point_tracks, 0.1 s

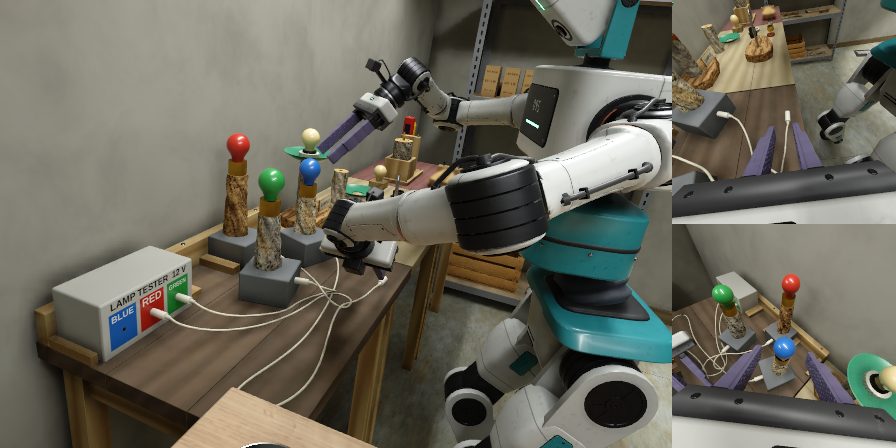R -18 -165 1055, -75 66 4, -28 -37 89, 82. L 74 96 956, 22 38 90, 92 22 -32, 32. Base. Camera 1239, 10 -93 -35
0: (366.7, 115.4, 1.050)
1: (333.4, 156.1, 1.010)
2: (321.8, 145.8, 1.100)
10: (360.6, 250.6, 0.848)
11: (382.5, 272.5, 0.947)
12: (359.0, 266.3, 0.964)
base: (0.000, 0.000, 0.000)

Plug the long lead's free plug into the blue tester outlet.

0: (366.7, 115.5, 1.050)
1: (333.3, 156.2, 1.010)
2: (321.7, 145.9, 1.100)
10: (362.2, 254.3, 0.864)
11: (385.9, 276.4, 0.960)
12: (363.2, 269.5, 0.979)
